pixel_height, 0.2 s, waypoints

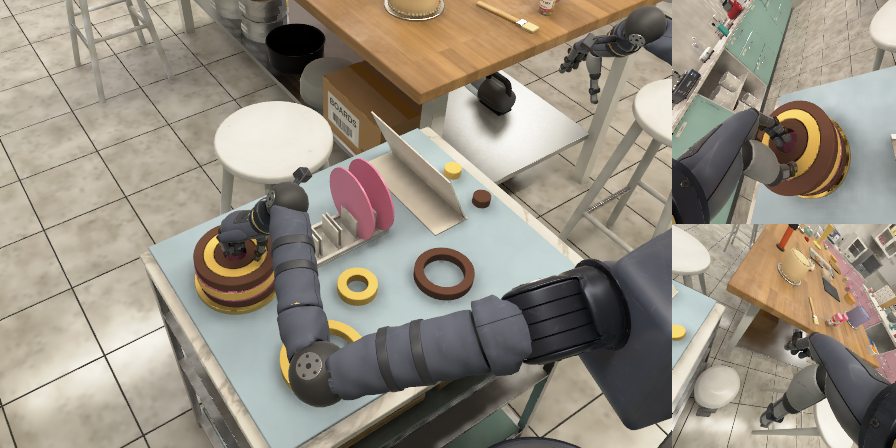R 532 866 1210, 0 100 0, -31 0 95, 96, tips 15 -12 123, 21 106 124, 4 106 125, -13 107 122, -28 104 102. L -176 1015 855, -2 100 -1, 92 2 -40, 30, tips 14 -24 125, 24 -68 125, 7 -69 125, -10 -40 62, -21 -39 56. Base. Camera 1128, 0 74 67, 100 0 0

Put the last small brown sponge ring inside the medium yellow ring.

R578082263t500500500 L245240133501500500501t501500500i500501500m500499500r500501504l500500502 B500500500
